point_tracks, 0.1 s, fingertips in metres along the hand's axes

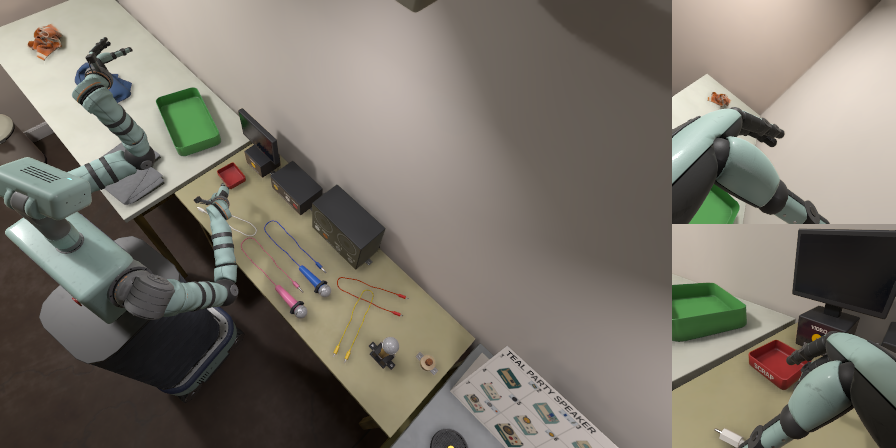R -484 -121 1579, -59 2 80, 49 -78 38, 61, tips 13 -11 103, 13 89 104, 5 37 62. L -624 -507 1119, 51 -74 44, 85 40 -34, 81, tips 13 10 103, 18 -89 104, 3 -89 105. Base. Camera 1464, 6 -48 -88
0: (225.6, 190.3, 1.482)
1: (208.4, 200.5, 1.563)
2: (220.6, 185.3, 1.594)
3 thumb: (0.013, -0.011, 0.103)
4 index: (0.013, 0.089, 0.104)
5 middle: (0.005, 0.037, 0.062)
10: (82.2, 68.6, 1.066)
11: (127.8, 49.3, 1.102)
12: (104.2, 40.6, 1.136)
13 thumb: (0.013, 0.010, 0.103)
14 index: (0.018, -0.089, 0.104)
15 middle: (0.003, -0.089, 0.105)
base: (0.000, 0.000, 0.000)

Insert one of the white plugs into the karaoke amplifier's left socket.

0: (224.0, 191.6, 1.490)
1: (204.4, 201.5, 1.563)
2: (217.4, 187.5, 1.600)
3 thumb: (0.013, -0.010, 0.103)
4 index: (0.014, 0.089, 0.104)
5 middle: (0.005, 0.037, 0.063)
10: (82.3, 68.7, 1.066)
11: (127.9, 49.4, 1.102)
12: (104.3, 40.7, 1.136)
